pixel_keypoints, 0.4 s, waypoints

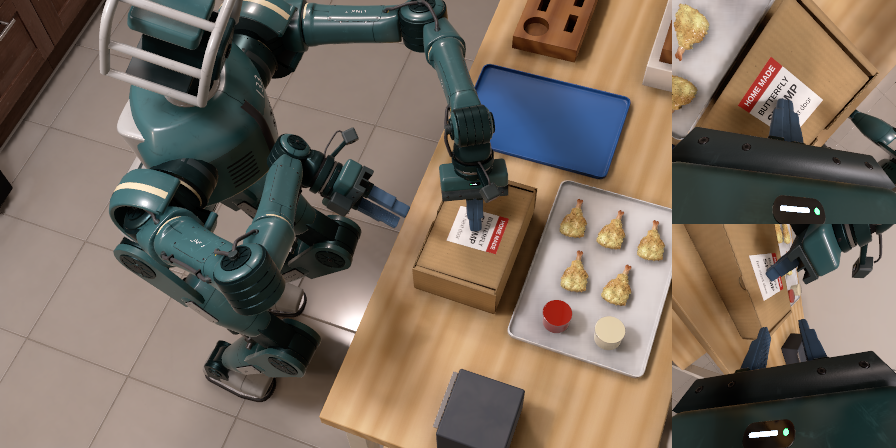R 103 -16 1655, 88 47 10, 28 -35 -89, 40. L 244 -3 1702, 12 75 65, -99 9 8, 0. Base. Camera 1563, -11 -51 -85

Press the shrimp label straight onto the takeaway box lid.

R498435500 L620408503618489503629488503 B500500500
